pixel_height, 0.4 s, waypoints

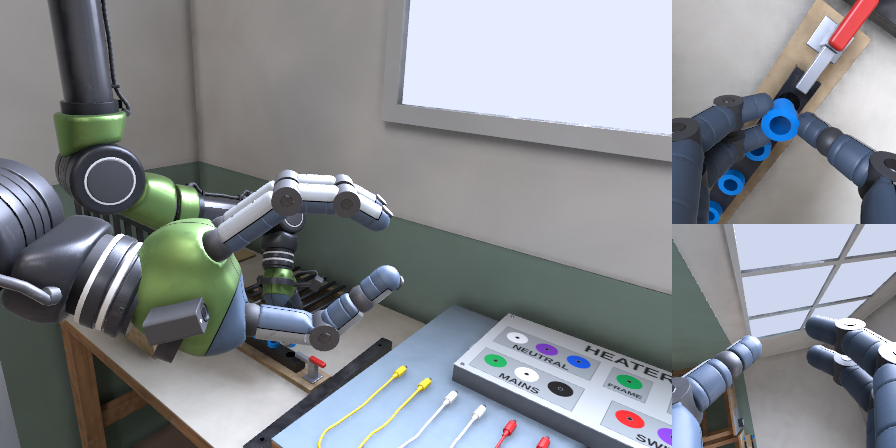R 25 118 285, 96 -25 7, -25 -97 -2, 30, tips 0 -24 146, 12 23 147, -12 23 147. L -75 539 841, 16 99 4, -20 7 -98, 14, tips 0 16 144, 12 -16 146, -12 -15 145. Base. Camera 619, 1 34 94, 100 -3 0

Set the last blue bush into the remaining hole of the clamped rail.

R369247502t500500500i500500500m500500500 L288340068499498500486t500476489i500523489m500519491 B500500500
